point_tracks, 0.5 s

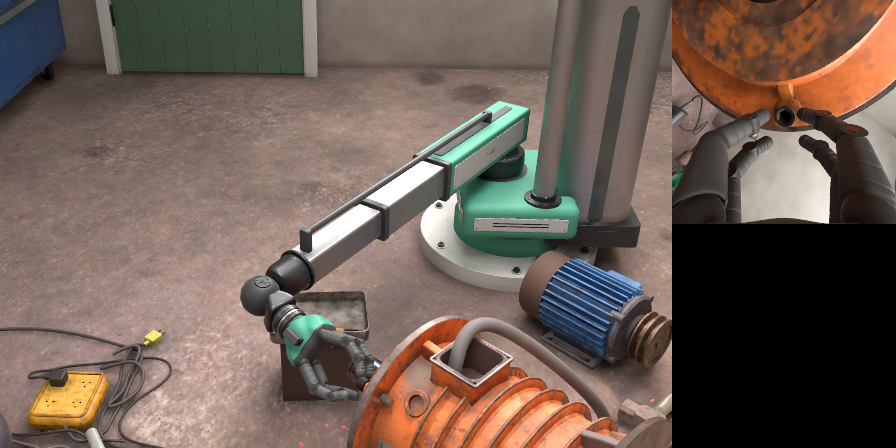R 30 260 1307, 67 53 -51, 54 -83 -14, 29, tips 18 -22 147, 18 23 147, -18 25 147, -18 -22 146. Camera 1184, -1 -86 -51
0: (305.5, 337.3, 1.368)
1: (345.3, 393.6, 1.310)
2: (361.7, 369.6, 1.303)
3: (0.018, -0.022, 0.147)
4: (0.018, 0.023, 0.147)
5: (-0.018, 0.025, 0.147)
6: (-0.018, -0.022, 0.146)

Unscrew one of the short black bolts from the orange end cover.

0: (304.1, 341.1, 1.371)
1: (353.0, 393.7, 1.338)
2: (349.0, 384.6, 1.296)
4: (0.018, 0.022, 0.147)
5: (-0.018, 0.023, 0.147)
6: (-0.018, -0.022, 0.147)
